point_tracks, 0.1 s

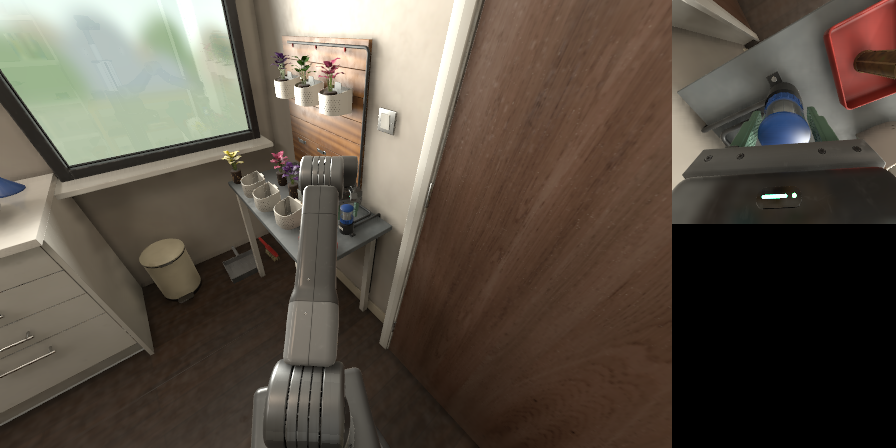R 47 -38 1065, 0 79 62, -96 18 -23, 65. Camera 715, 0 -79 -62
0: (346.8, 189.7, 0.990)
1: (355.2, 212.4, 1.074)
2: (336.4, 215.8, 1.055)

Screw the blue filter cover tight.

0: (346.6, 189.6, 0.991)
1: (352.3, 209.9, 1.089)
2: (338.9, 218.3, 1.041)
